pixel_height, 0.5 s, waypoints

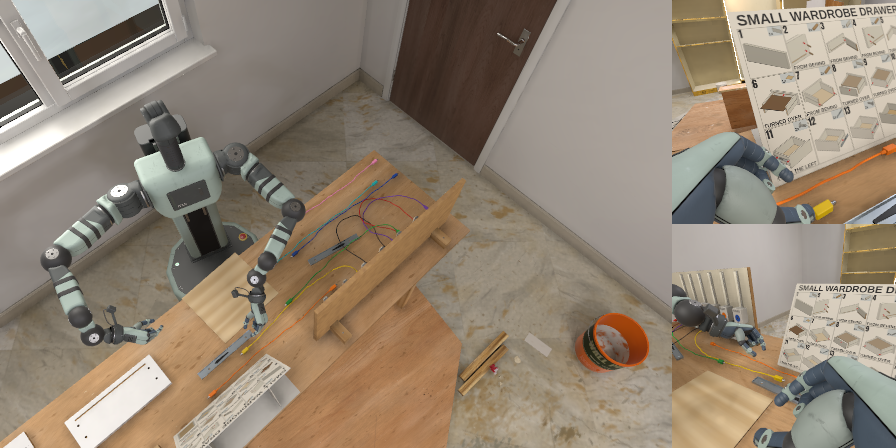R -545 1691 513, 44 62 65, 83 -1 -55, 15, tips 12 21 104, 13 59 105, 5 37 62, -8 34 55. L -236 1787 524, -49 73 -47, -69 0 72, 15, tips 12 -20 104, 13 -59 105, 6 -36 62, -8 -34 55. Base. Camera 1892, 4 88 48, 100 -5 0

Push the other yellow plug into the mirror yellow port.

R155323201t500500500i500500500m500499500r500500500 L248337050500489498499t500500500i500501500m500500500r500500500 B500500500
